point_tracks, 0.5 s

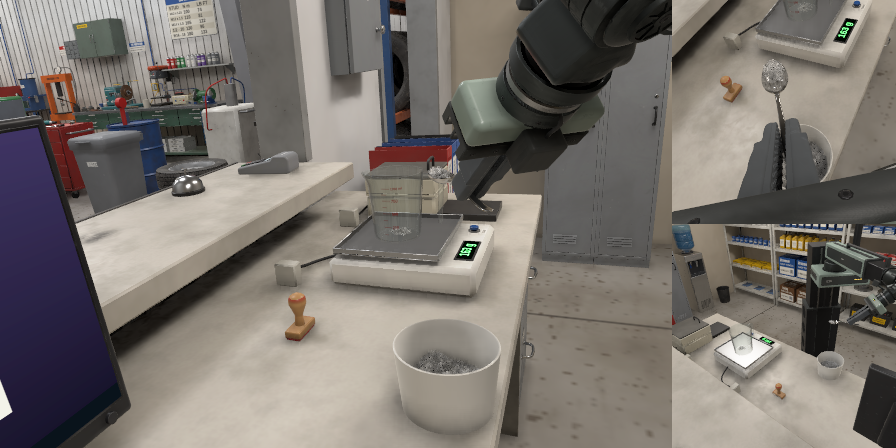R 139 -41 525, -11 41 91, 97 -15 19, 6. Camera 450, -9 -95 -30
0: (520.5, 112.7, 0.417)
1: (457.8, 185.1, 0.523)
2: (481.4, 181.6, 0.528)

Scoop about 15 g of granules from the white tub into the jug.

0: (521.5, 39.4, 0.400)
1: (459.8, 130.1, 0.506)
2: (478.3, 127.7, 0.510)
